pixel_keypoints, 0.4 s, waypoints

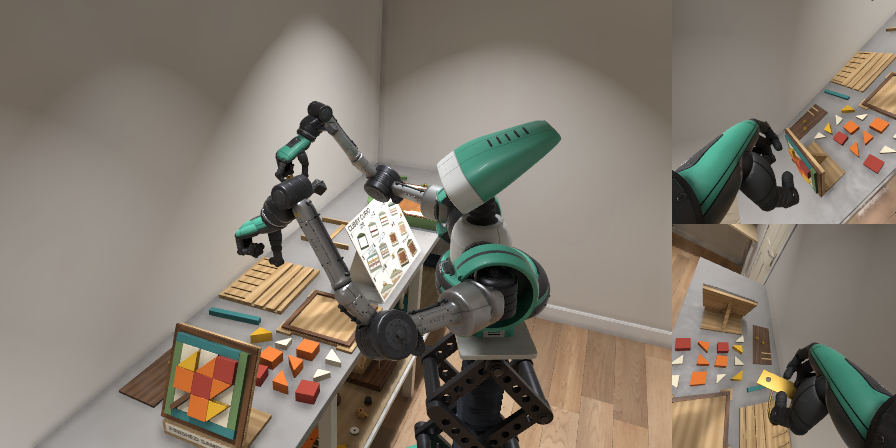R -126 -118 1634, 1 90 44, -86 23 -46, 11, tips 18 28 107, 18 63 108, 6 44 68, -10 41 60, -21 40 54. L -155 83 1204, 0 90 43, 79 27 -56, 20, tips 17 -22 106, 17 -72 108, 6 -44 74, -10 -40 66, -21 -39 60. Base. Camera 1089, 0 -90 -43

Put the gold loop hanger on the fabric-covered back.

R453379499460438498452440501t500502499i501497498m500500500r500500499l500500500 L423481499433560501422553498t500500500i500501499m500500499r500499499l500501499 B476444487
